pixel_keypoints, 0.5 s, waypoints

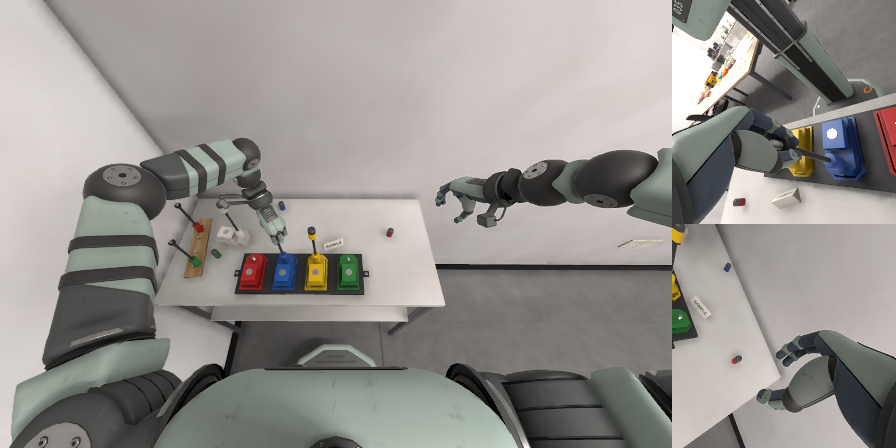R 270 -33 533, 0 56 83, -42 -76 50, 43, tips 13 11 104, 20 67 106, 6 67 105, -8 34 55. L -175 44 658, 1 56 83, -60 -66 45, 1, tips 13 -32 104, 20 -46 105, 5 -45 105, -8 -34 53. Base. Head 0 56. Camera 1556, 0 -56 -83

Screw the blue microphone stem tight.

R639422501623495497603463504t500500500i500500500m500500500r500500500 L430484501442517498439522503t500492497i499503499m500503499r500499496 B500500500
